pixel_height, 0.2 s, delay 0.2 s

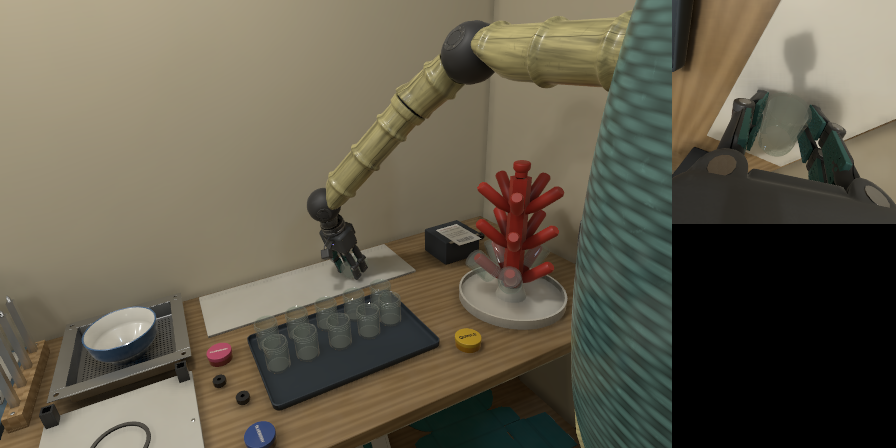R -16 634 1077, 24 94 24, -72 0 70, 51. Camera 673, -4 42 91, 100 9 0

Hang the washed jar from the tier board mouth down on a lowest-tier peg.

R350259061499499498490
